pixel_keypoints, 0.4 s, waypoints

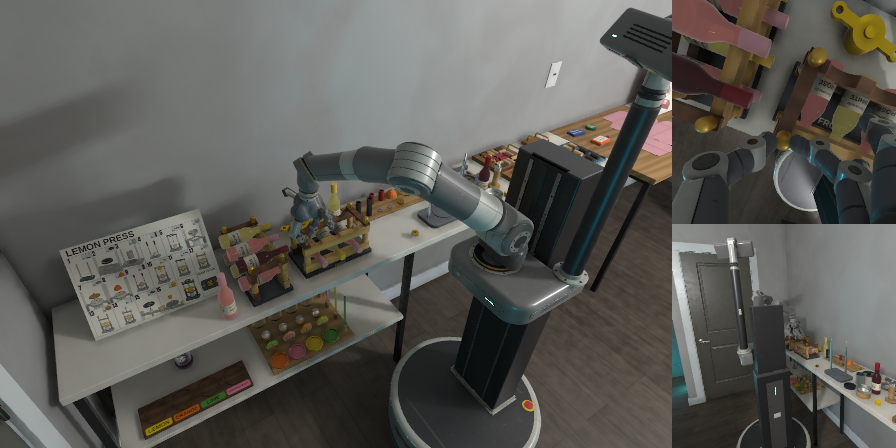R -101 38 1446, -9 72 69, 64 -49 59, 12, tips 0 -20 174, 30 94 176, 0 16 175, -30 97 176. Base. Camera 1906, -1 -79 -62

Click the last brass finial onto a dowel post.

R471480505467521507471517502t500529486i500500499m500458475r500500500
